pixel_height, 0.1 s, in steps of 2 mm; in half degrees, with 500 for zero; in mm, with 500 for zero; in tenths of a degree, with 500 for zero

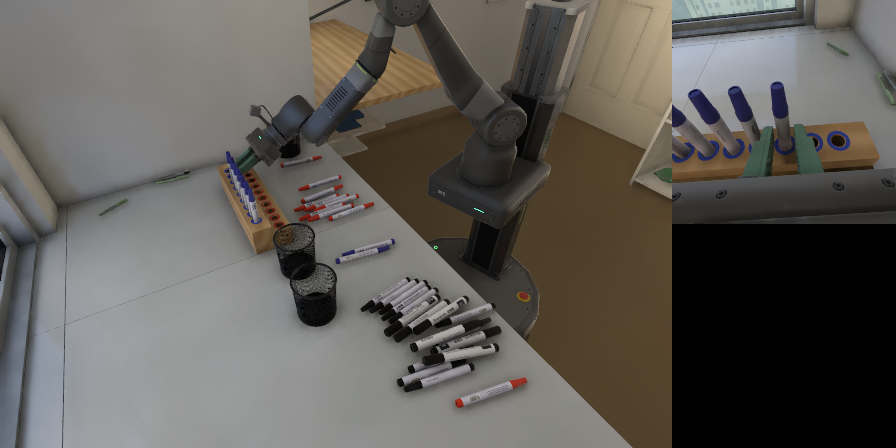R -290 580 902, -77 50 -39, -45 0 89, 20. Base. Camera 1503, -3 65 76, 100 4 0

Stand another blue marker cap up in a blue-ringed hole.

R235170461500500500500 B500500500
